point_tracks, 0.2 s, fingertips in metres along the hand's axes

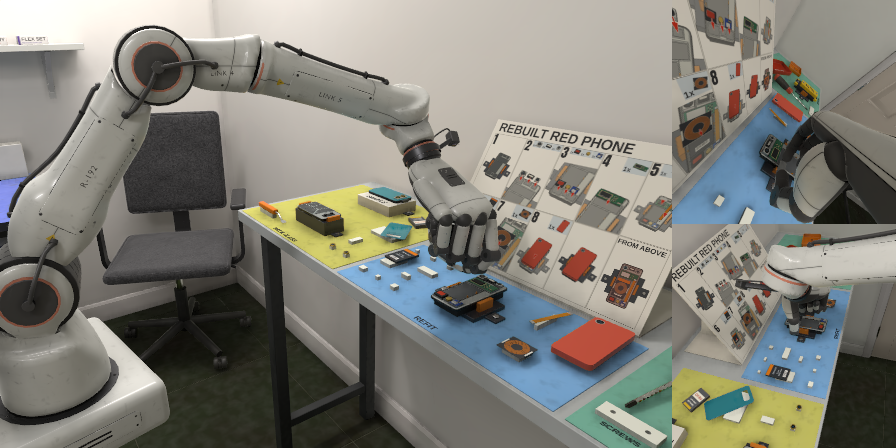R 210 80 873, 0 95 32, 56 27 -78, 7, tips 25 46 154, 25 86 157, 9 63 94, -14 59 84, -31 58 76. Camera 433, -2 -93 -35
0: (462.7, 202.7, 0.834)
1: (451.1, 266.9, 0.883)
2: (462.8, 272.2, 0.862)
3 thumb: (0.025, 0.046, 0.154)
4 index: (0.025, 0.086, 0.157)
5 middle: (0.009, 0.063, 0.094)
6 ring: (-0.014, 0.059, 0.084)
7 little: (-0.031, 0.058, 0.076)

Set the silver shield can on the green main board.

0: (479.4, 207.8, 0.824)
1: (469.0, 273.4, 0.870)
2: (478.1, 277.4, 0.855)
3 thumb: (0.024, 0.049, 0.153)
4 index: (0.026, 0.083, 0.155)
6 ring: (-0.015, 0.060, 0.084)
7 little: (-0.030, 0.058, 0.077)
